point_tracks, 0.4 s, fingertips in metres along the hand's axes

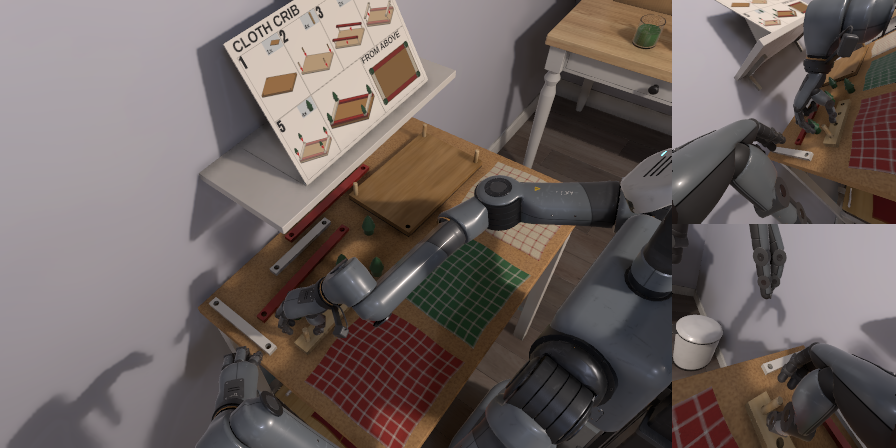R -71 228 1095, 4 63 78, -98 -11 14, 42, tips 17 18 123, 26 76 125, 6 76 125, -13 40 67. L -152 309 947, 5 41 91, 19 89 -41, 96, tips 17 13 122, 29 -106 123, 6 -107 125, -18 -107 121. Base. Camera 1058, -9 -63 -77
0: (297.1, 299.3, 1.001)
1: (316.3, 329.2, 1.090)
2: (288.7, 325.1, 1.099)
3 thumb: (0.017, 0.018, 0.123)
4 index: (0.026, 0.076, 0.125)
5 middle: (0.006, 0.076, 0.125)
6 ring: (-0.013, 0.040, 0.067)
10: (240.6, 377.9, 0.837)
11: (258.6, 418.5, 0.923)
12: (251.2, 355.5, 0.971)
13 thumb: (0.017, 0.013, 0.122)
14 index: (0.029, -0.106, 0.123)
15 middle: (0.006, -0.107, 0.125)
16 ring: (-0.018, -0.107, 0.121)
base: (0.000, 0.000, 0.000)

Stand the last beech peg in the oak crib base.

0: (298.6, 305.5, 1.019)
1: (317.4, 334.4, 1.109)
2: (290.1, 330.3, 1.117)
4 index: (0.026, 0.075, 0.125)
10: (240.6, 377.9, 0.837)
11: (258.7, 418.5, 0.922)
12: (251.2, 355.6, 0.971)
